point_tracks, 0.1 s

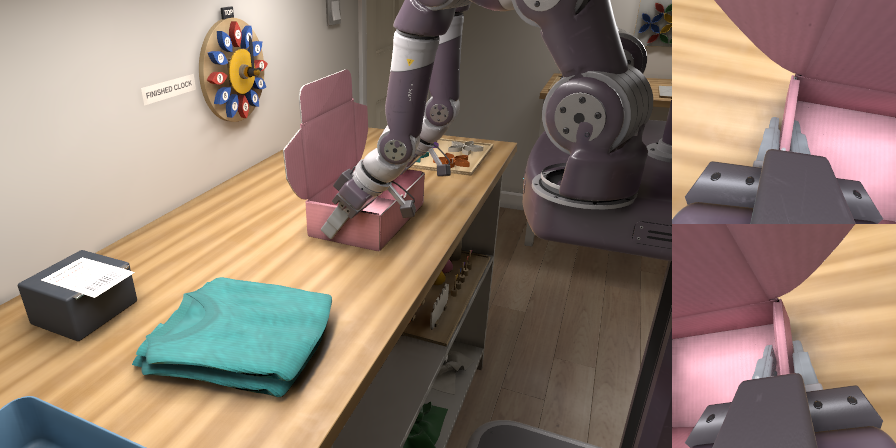R 102 -87 1232, -52 66 54, 42 -35 83, 27. L -6 7 1052, -51 65 56, 46 -35 82, 16. Base. Camera 492, -3 -90 -43
0: (411.2, 145.5, 1.167)
1: (376.1, 187.8, 1.213)
2: (383.4, 181.8, 1.252)
10: (365.3, 183.5, 0.984)
11: (336.1, 223.2, 1.066)
12: (327.4, 229.8, 1.037)
base: (0.000, 0.000, 0.000)

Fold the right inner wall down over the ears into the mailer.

0: (410.3, 147.0, 1.161)
1: (377.2, 186.5, 1.224)
2: (383.8, 180.8, 1.251)
10: (365.5, 184.8, 0.986)
11: (335.7, 224.3, 1.067)
12: (327.4, 230.6, 1.039)
